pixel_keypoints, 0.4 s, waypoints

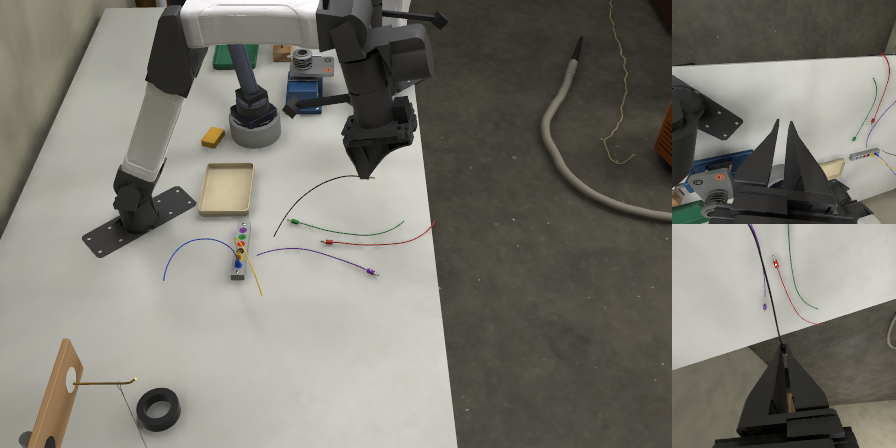R 41 -81 1099, 27 76 59, 24 -64 73, 7. L 101 -268 1351, 3 85 53, -25 52 -82, 13. Camera 1701, -2 -70 -72

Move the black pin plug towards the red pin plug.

R500279600515379596521370589 L553191500551291500554281500
